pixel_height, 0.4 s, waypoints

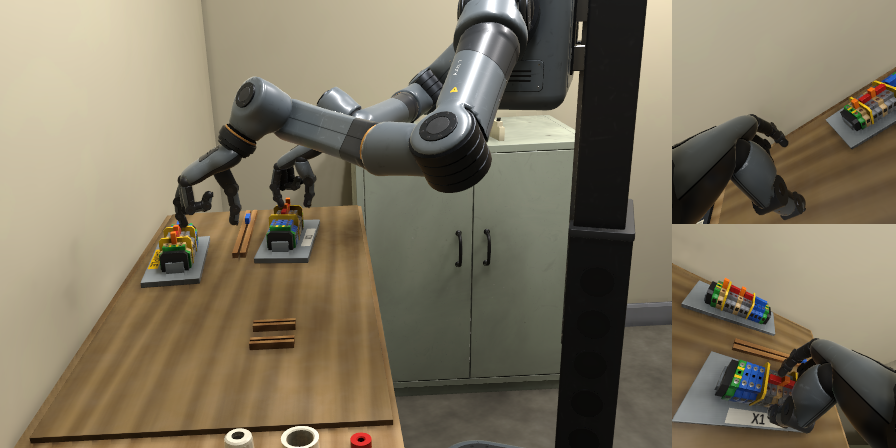R -107 438 1431, 2 100 0, -90 2 43, 25, tips 17 19 123, 26 78 125, 6 44 75, -13 40 67. L -237 373 1130, -1 100 0, 99 1 15, 46, tips 16 -3 123, 27 -89 125, 6 -44 74, -13 -40 66. Base. Camera 546, -1 33 94, 100 5 0

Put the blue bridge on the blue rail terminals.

R274181135500496500499t500499500i499497500m500500500r500500500 L206218172500500500501t500500500i500500500m500500500r500500500 B500500500
